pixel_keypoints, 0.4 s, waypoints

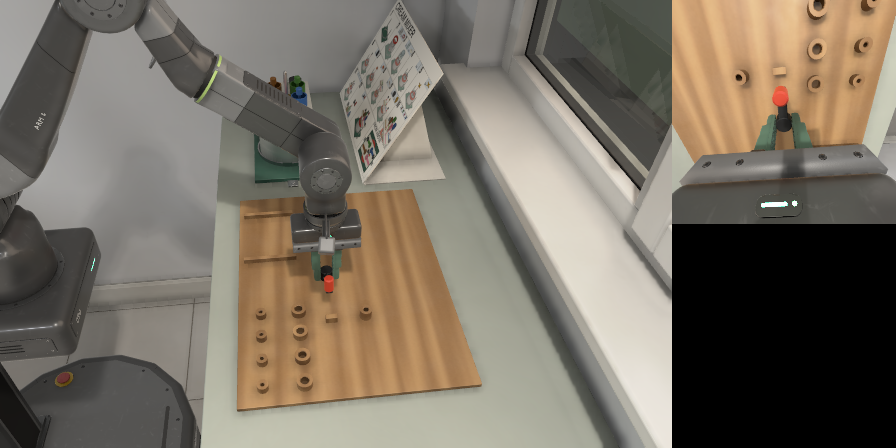R -17 83 980, 0 75 66, -99 8 -9, 21. Base. Camera 773, 0 -75 -66

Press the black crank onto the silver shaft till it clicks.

R473355553480439547469440549 B500500500
